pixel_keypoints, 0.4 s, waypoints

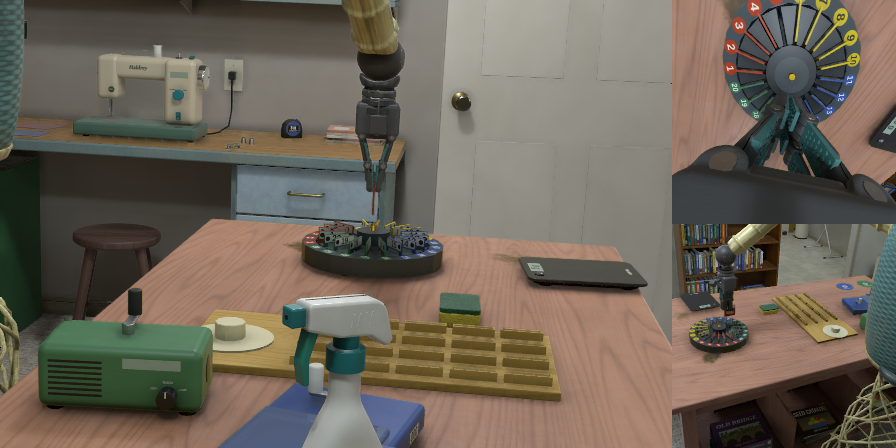R 72 -81 2008, -5 98 21, 100 5 -2, 2. Base. Camera 1271, 4 -98 -21

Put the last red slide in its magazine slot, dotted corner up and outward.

R518349557512439555519438559 B500500500
